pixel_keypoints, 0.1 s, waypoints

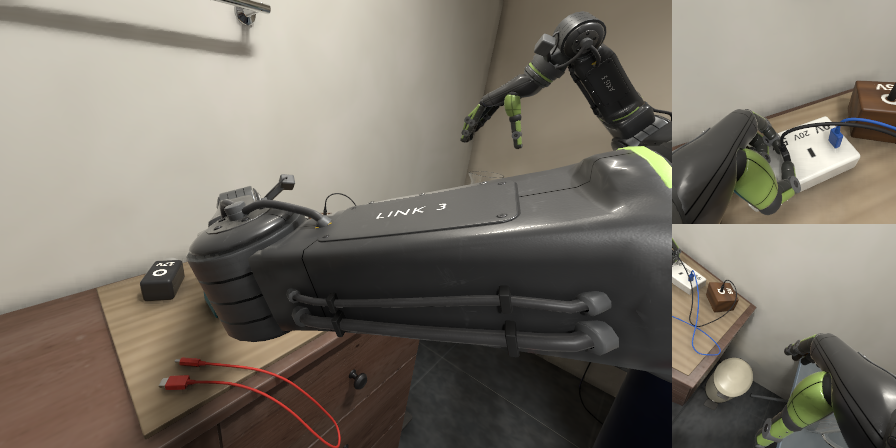R 348 -190 686, -5 93 37, -67 -31 68, 96, tips 15 -12 123, 21 106 124, 4 106 125, -13 107 122, -28 104 102. L -152 58 718, 33 68 66, 63 37 -69, 5, tips 21 -33 106, 18 -60 108, 6 -45 63, -10 -43 56, -22 -42 51. Base. Camera 378, 5 -93 -38

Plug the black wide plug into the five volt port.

R666286501 L409484505438539507434535500t501476485i505522485m500500499r500500500l500499500 B500501500
